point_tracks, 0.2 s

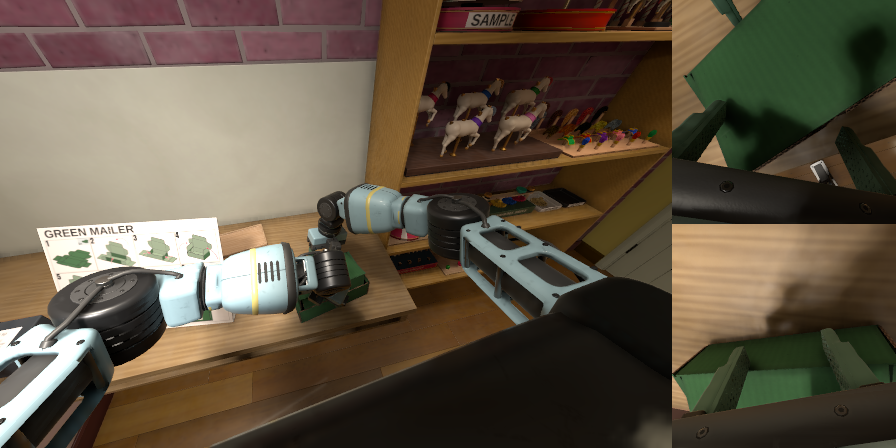R -45 115 734, -19 79 59, 88 -13 45, 70. L -44 186 612, -16 45 88, 87 49 -9, 106. Base. Camera 634, 0 -75 -67
0: (327.5, 229.9, 0.664)
1: (308.5, 260.9, 0.714)
2: (333.5, 255.4, 0.754)
10: (323.9, 281.5, 0.506)
11: (338.8, 302.9, 0.607)
12: (299.0, 279.2, 0.618)
base: (0.000, 0.000, 0.000)

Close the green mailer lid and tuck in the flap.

0: (327.5, 230.0, 0.664)
1: (308.5, 261.0, 0.714)
2: (333.5, 255.6, 0.755)
10: (323.7, 287.7, 0.514)
11: (338.5, 312.3, 0.606)
12: (301.2, 285.3, 0.628)
